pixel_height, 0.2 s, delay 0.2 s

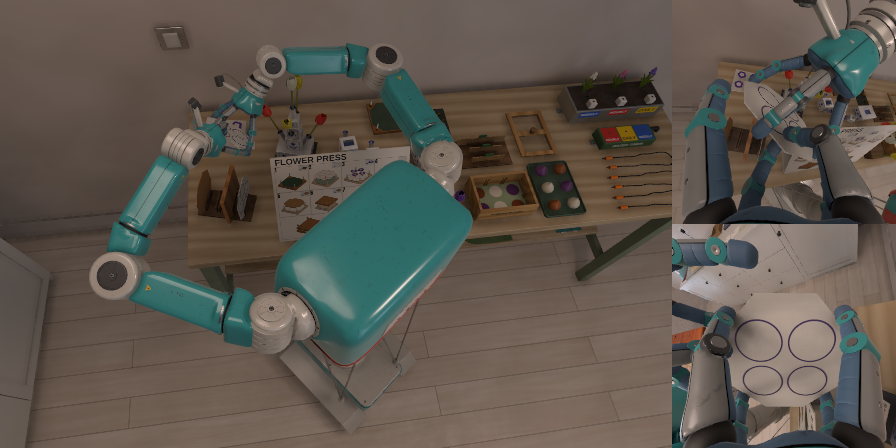R -237 1004 769, -52 68 -51, 50 73 47, 126, tips 0 -71 124, 73 0 123, 0 73 123, -72 0 123. L -250 962 726, 18 70 69, 53 -66 53, 4, tips 0 8 121, 76 0 122, 0 -9 122, -77 0 122. Base. Camera 1390, 4 89 45, 100 -4 0

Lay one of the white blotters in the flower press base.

R230132386500500500490t500505502i491500503m500491503r508500503 L218136443497500500509t500505502i519500488m500495501r481500488
